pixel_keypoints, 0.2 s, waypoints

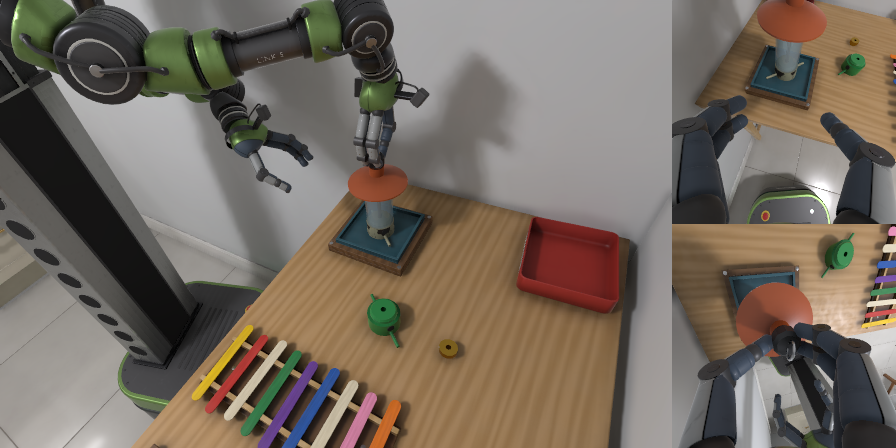R 76 -126 697, 1 85 53, -51 46 -73, 21, tips 0 -19 144, 12 19 145, -12 20 146. L -87 -111 796, 80 57 19, -33 68 -66, 82, tips 0 50 145, 12 -49 147, -12 -49 147. Base. Camera 606, -13 -72 -68

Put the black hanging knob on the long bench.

R532296505539392494541399505t500522491i500483494m500481493 L410367500447444497468399502t500499500i500500500m500500500
